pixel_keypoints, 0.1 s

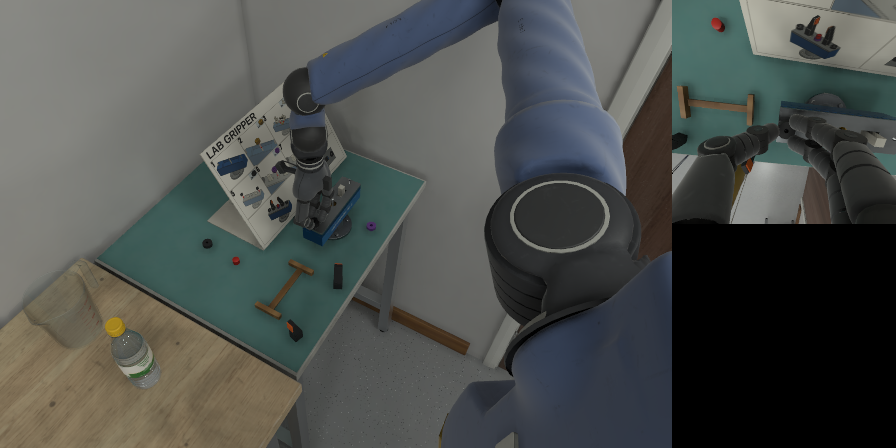R -56 -15 1258, 0 65 76, 45 -68 58, 11, tips 0 -18 176, 15 16 178, -15 16 178. Base. Camera 1071, 0 -65 -76

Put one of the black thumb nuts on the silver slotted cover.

R474438502471501497481480506t500490500i500509500m500510501 B500500500
